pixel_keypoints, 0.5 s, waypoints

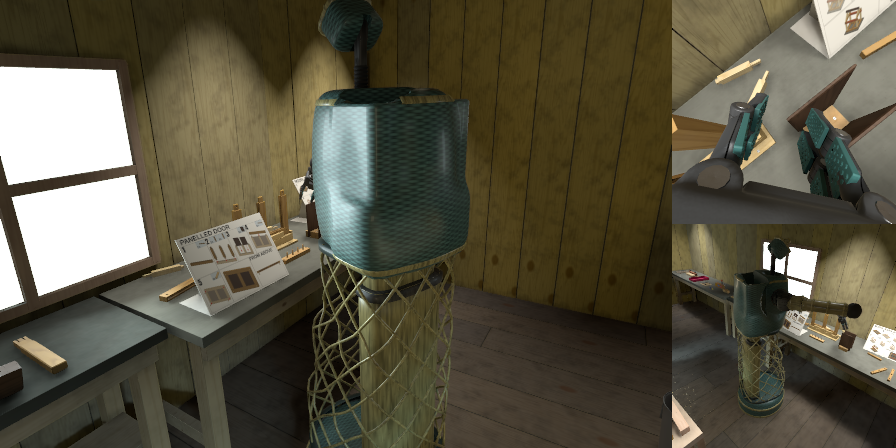R -153 -149 2194, -30 64 71, 95 27 16, 48. Base. Camera 738, -4 -96 -29

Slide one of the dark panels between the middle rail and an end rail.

R474424537469454530480457514 B500500500
